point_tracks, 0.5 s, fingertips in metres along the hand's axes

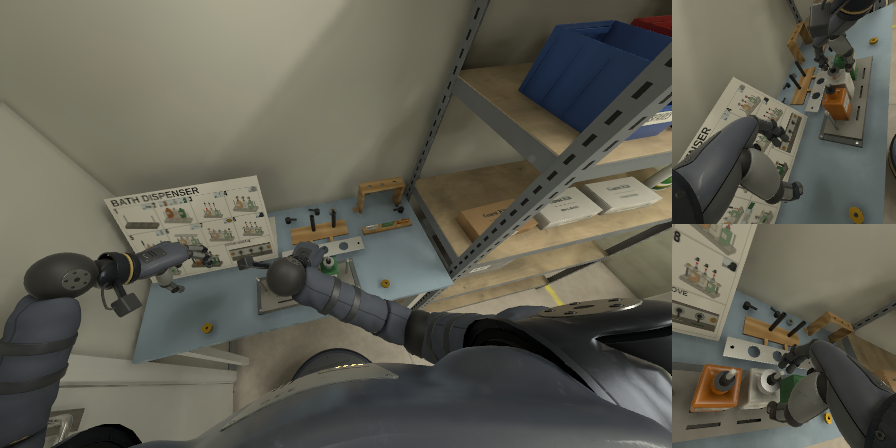R -89 124 644, -1 57 82, 21 -80 56, 50, tips 15 14 124, 24 79 125, 6 80 125, -10 40 66, -21 39 59. L -351 125 551, 0 57 82, -52 70 -49, 62, tips 15 -8 125, 24 -85 125, 6 -85 125, -10 -40 66, -21 -39 60. Base. Camera 738, 0 -57 -82
0: (298.9, 245.7, 0.545)
1: (300.6, 277.6, 0.624)
2: (307.6, 255.2, 0.663)
3 thumb: (0.015, 0.014, 0.124)
4 index: (0.024, 0.079, 0.125)
5 middle: (0.006, 0.080, 0.125)
6 ring: (-0.010, 0.040, 0.066)
7 little: (-0.021, 0.039, 0.059)
10: (161.1, 251.0, 0.453)
11: (177.9, 287.9, 0.531)
12: (205.6, 260.9, 0.571)
13 thumb: (0.015, -0.008, 0.125)
14 index: (0.024, -0.085, 0.125)
15 middle: (0.006, -0.085, 0.125)
16 ring: (-0.010, -0.040, 0.066)
17 little: (-0.021, -0.039, 0.060)
base: (0.000, 0.000, 0.000)

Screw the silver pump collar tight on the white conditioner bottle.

0: (293.6, 245.4, 0.544)
1: (305.1, 275.9, 0.625)
2: (295.1, 256.8, 0.659)
3 thumb: (0.015, 0.015, 0.124)
4 index: (0.024, 0.078, 0.125)
5 middle: (0.006, 0.079, 0.125)
10: (161.1, 250.9, 0.452)
11: (177.9, 287.8, 0.531)
12: (205.5, 260.9, 0.571)
13 thumb: (0.015, -0.009, 0.125)
14 index: (0.024, -0.086, 0.125)
